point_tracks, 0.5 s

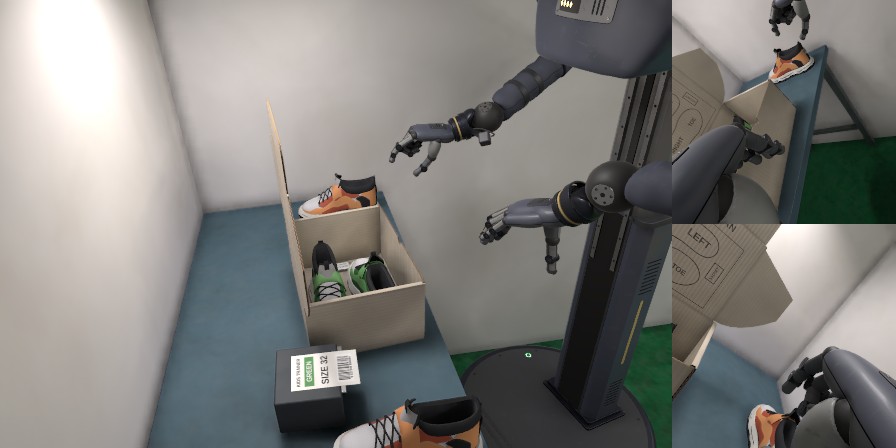R 172 -147 1211, -50 74 46, -87 -42 -26, 37, tips 15 11 124, 15 83 125, 6 44 74, -10 40 66, -21 39 59. L 332 47 873, -1 79 61, 65 47 -60, 96, tips 15 12 123, 21 -101 126, 4 -106 125, -12 -106 122, -28 -103 103. Base. Camera 718, -8 -85 -53
0: (433.1, 123.8, 1.156)
1: (413.9, 169.1, 1.218)
2: (394.9, 158.6, 1.203)
3: (0.015, 0.011, 0.124)
4: (0.015, 0.083, 0.125)
5: (0.006, 0.044, 0.074)
6: (-0.010, 0.040, 0.066)
7: (-0.021, 0.039, 0.059)
10: (538.6, 193.5, 0.799)
11: (550.4, 266.1, 0.838)
12: (493.5, 233.3, 0.907)
13: (0.015, 0.012, 0.123)
14: (0.021, -0.101, 0.126)
15: (0.004, -0.106, 0.125)
16: (-0.012, -0.106, 0.122)
17: (-0.028, -0.103, 0.103)
base: (0.000, 0.000, 0.000)

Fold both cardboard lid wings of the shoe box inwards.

0: (433.2, 123.7, 1.156)
1: (422.1, 173.5, 1.225)
2: (386.5, 153.9, 1.197)
3: (0.015, -0.011, 0.123)
4: (0.020, 0.103, 0.125)
5: (0.004, 0.097, 0.125)
6: (-0.013, 0.082, 0.122)
7: (-0.024, 0.059, 0.105)
10: (538.8, 193.4, 0.799)
11: (550.6, 266.0, 0.838)
12: (493.7, 233.2, 0.907)
13: (0.015, 0.013, 0.123)
14: (0.021, -0.105, 0.124)
15: (0.004, -0.106, 0.126)
16: (-0.012, -0.106, 0.121)
17: (-0.028, -0.105, 0.102)
